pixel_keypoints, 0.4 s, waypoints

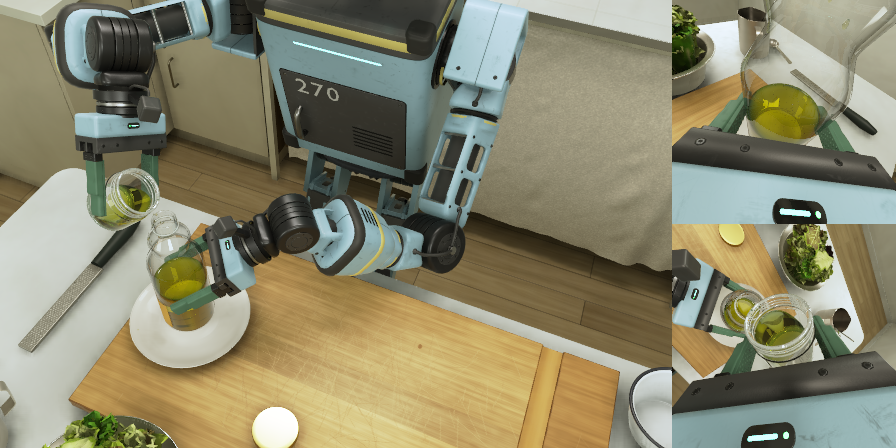R -290 -30 868, -4 97 23, -58 17 -80, 71. L -250 92 992, -89 44 13, -27 -72 64, 84. Camera 1910, 1 -65 -76

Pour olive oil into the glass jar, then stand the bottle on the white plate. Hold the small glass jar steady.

R281331503313456495262469507 L407535499339551496345620502
